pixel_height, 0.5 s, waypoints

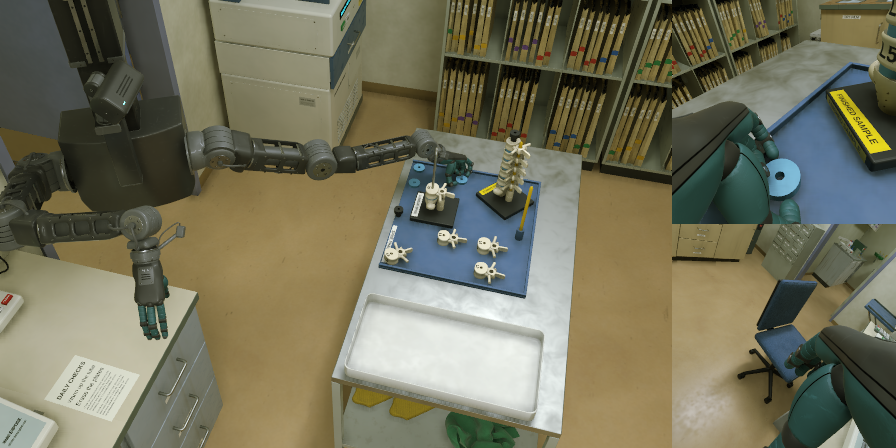R -423 1278 939, 3 100 -2, 9 -3 -100, 96, tips 15 -12 123, 21 106 124, 4 106 125, -13 107 122. L 395 1598 1708, 28 91 -32, -75 0 -66, 29, tips 16 -16 107, 16 -78 108, 6 -44 74, -10 -40 66. Base. Camera 1604, -1 72 69, 100 2 0

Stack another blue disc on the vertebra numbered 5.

R163313326 L461181006499499500499t500498500i501502500m500500499r500500500 B500500500
